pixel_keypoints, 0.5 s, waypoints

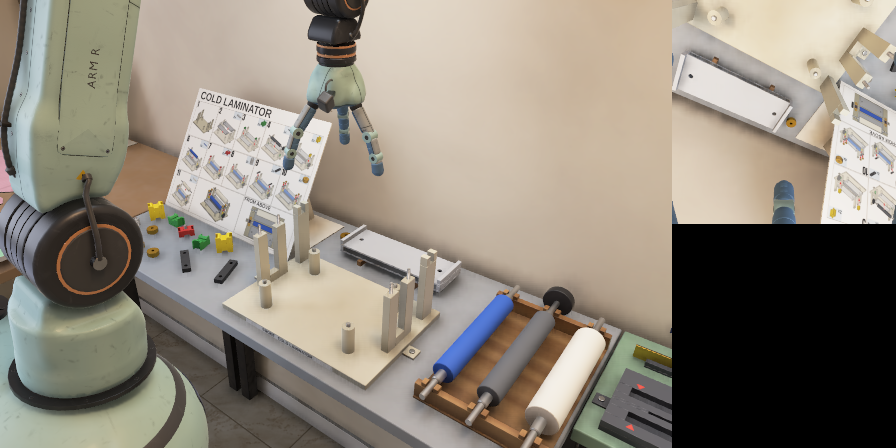R 1 -113 908, 0 87 49, -77 -31 56, 142, tips 0 -82 147, 71 41 147, -71 41 147. Base. Camera 644, 0 -87 -49

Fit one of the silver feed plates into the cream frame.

R500287498540414499464379499 B508507505
